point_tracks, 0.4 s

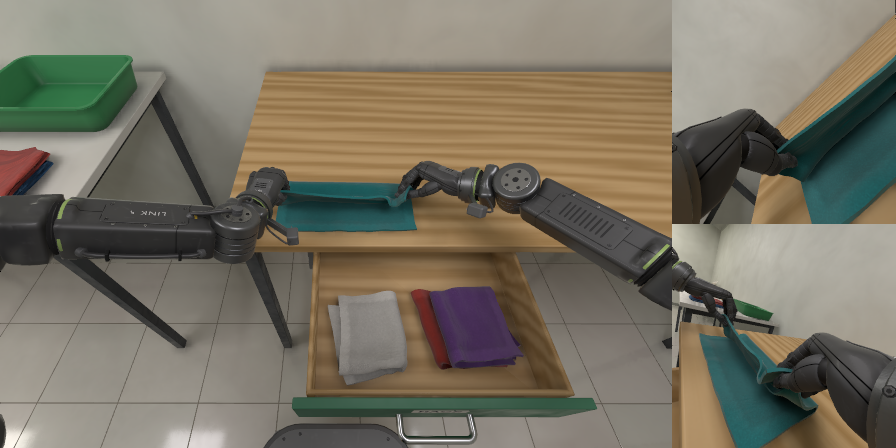R 136 -60 632, -61 44 66, -53 -85 8, 0, tips 12 37 105, 19 44 106, 3 42 108, -11 38 102, -22 39 91. L -107 -64 632, 9 10 99, -14 99 -8, 0, tips 13 -31 105, 18 -45 106, 5 -41 105, -10 -38 102, -24 -40 92. Base. Head 0 52. Camera 1320, 0 -61 -79
0: (452.2, 160.2, 0.552)
1: (404.4, 197.9, 0.631)
2: (399.1, 189.7, 0.633)
3: (0.012, 0.037, 0.105)
4: (0.019, 0.044, 0.106)
5: (0.003, 0.042, 0.108)
6: (-0.011, 0.038, 0.102)
7: (-0.022, 0.039, 0.091)
10: (264.1, 177.4, 0.513)
11: (281.9, 196.4, 0.631)
12: (283.4, 186.8, 0.633)
13: (0.013, -0.031, 0.105)
14: (0.018, -0.045, 0.106)
15: (0.005, -0.041, 0.105)
16: (-0.010, -0.038, 0.102)
17: (-0.024, -0.040, 0.092)
base: (0.000, 0.000, 0.000)
head: (0.001, 0.909)

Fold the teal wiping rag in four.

0: (452.2, 181.5, 0.555)
1: (404.0, 212.0, 0.640)
2: (398.7, 203.9, 0.639)
3: (0.020, 0.078, 0.077)
4: (0.015, 0.019, 0.092)
5: (0.005, 0.026, 0.097)
7: (-0.022, 0.038, 0.091)
10: (264.0, 203.7, 0.522)
11: (282.3, 212.7, 0.641)
12: (283.6, 203.1, 0.641)
13: (0.020, -0.072, 0.078)
14: (0.015, -0.017, 0.092)
15: (0.004, -0.029, 0.098)
17: (-0.024, -0.039, 0.092)
head: (0.003, 0.909)
